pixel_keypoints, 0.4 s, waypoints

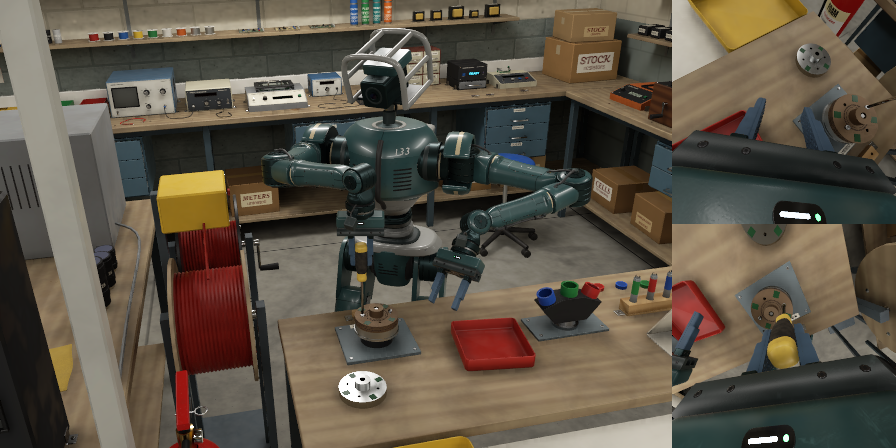R 61 86 1528, 3 91 41, -100 1 7, 29. L 258 184 1509, -40 89 -21, -79 -23 56, 50. Base. Camera 962, -3 -91 -42

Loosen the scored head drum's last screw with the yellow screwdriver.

R523486501528551504521554497 L624546500 B500500500
